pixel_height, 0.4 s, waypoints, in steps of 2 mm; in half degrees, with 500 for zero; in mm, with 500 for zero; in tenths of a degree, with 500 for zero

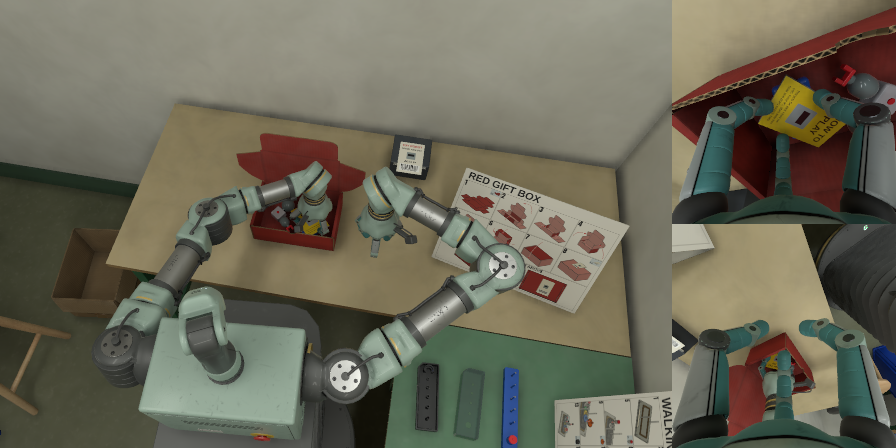R 106 1169 592, 0 100 0, -94 0 -35, 40, tips 0 -28 147, 24 14 147, -25 14 147. L -53 1362 744, 0 100 0, -100 0 -3, 56, tips 0 45 146, 19 -11 145, -35 -22 146. Base. Camera 2163, 0 88 48, 100 0 0

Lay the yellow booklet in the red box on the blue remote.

R375239497500500500499t500500500i500500500m500500500 L315223401500500500514t500511500i504498499m493496500 B500500500
